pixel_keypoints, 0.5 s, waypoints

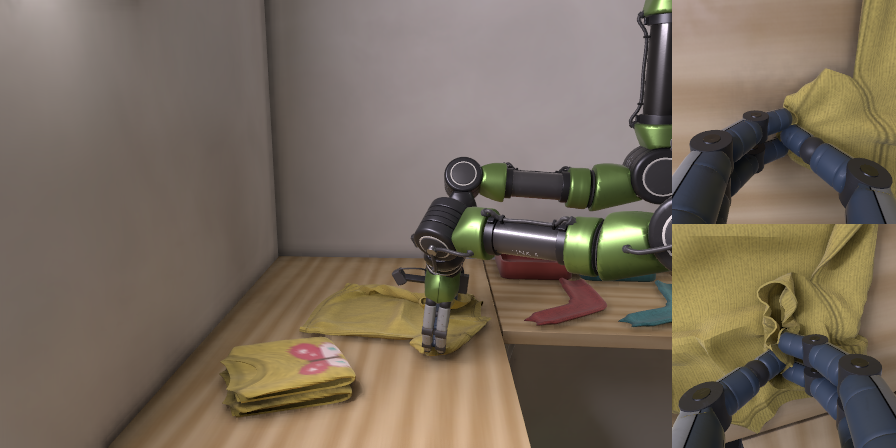R 225 145 1210, -3 90 43, 24 -41 88, 0, tips 0 -6 146, 12 4 147, -12 4 147. L 172 207 1043, -7 97 25, 31 -22 93, 0, tips 0 6 145, 12 -3 147, -12 -3 146. Base. Camera 467, -3 -97 -23

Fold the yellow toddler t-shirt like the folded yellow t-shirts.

R619545484612625489612618489t500531480i500475485m500476486 L605580500t500472482i500525485m500521488 B500500500
